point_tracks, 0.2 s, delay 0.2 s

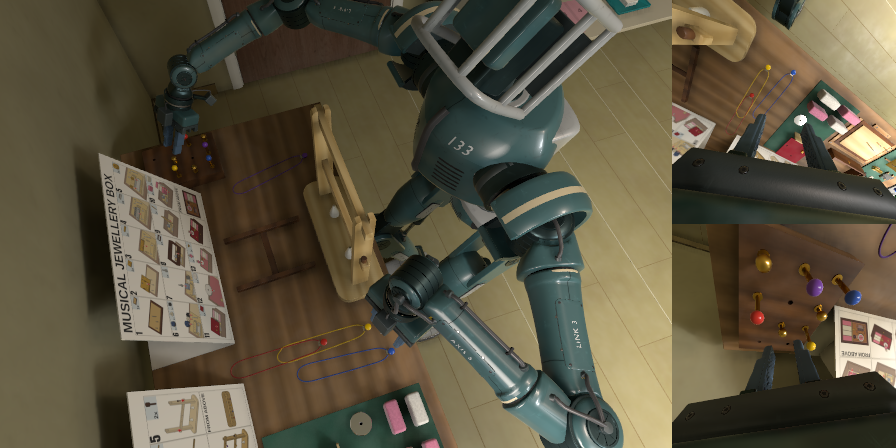R -424 -204 1217, -32 72 61, 74 59 -31, 27. L 94 191 854, -10 52 85, 65 68 -34, 50. Base. Camera 1097, -2 -44 -90
0: (176.8, 103.9, 1.143)
1: (165.7, 139.6, 1.224)
2: (177.3, 149.5, 1.210)
10: (401.3, 303.2, 0.752)
11: (400.3, 342.5, 0.842)
12: (373.9, 313.4, 0.866)
base: (0.000, 0.000, 0.000)

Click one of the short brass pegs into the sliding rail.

0: (176.9, 105.4, 1.146)
1: (165.9, 140.8, 1.227)
2: (177.5, 150.7, 1.213)
10: (401.4, 302.7, 0.752)
11: (400.4, 342.0, 0.842)
12: (374.0, 312.9, 0.866)
